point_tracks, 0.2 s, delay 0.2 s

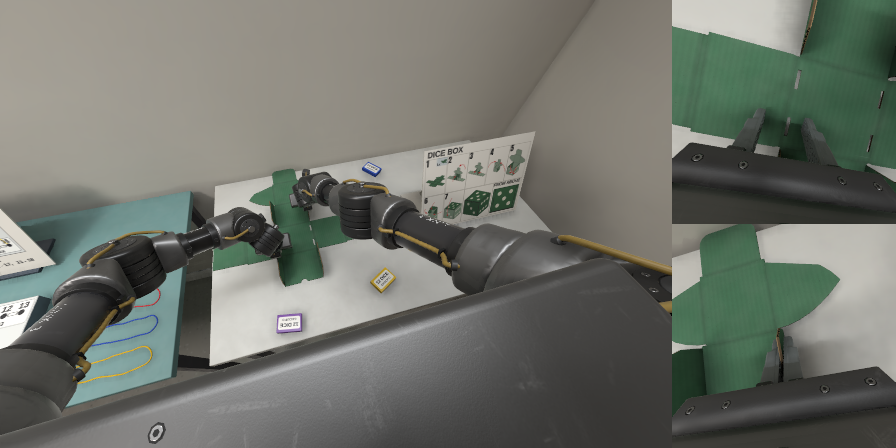R -124 -91 942, -14 2 99, 97 -21 14, 2. L -209 83 839, -10 20 98, 97 -22 14, 50. Base. Camera 765, 0 -55 -84
0: (304.6, 196.6, 0.823)
1: (301.6, 201.0, 0.941)
2: (307.0, 199.9, 0.944)
10: (271.3, 242.2, 0.722)
11: (286.6, 243.8, 0.844)
12: (267.1, 248.3, 0.834)
base: (0.000, 0.000, 0.000)

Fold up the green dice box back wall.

0: (304.1, 191.9, 0.782)
1: (301.0, 199.1, 0.899)
2: (307.2, 197.9, 0.902)
10: (271.7, 242.8, 0.727)
11: (286.9, 244.6, 0.849)
12: (267.4, 249.0, 0.839)
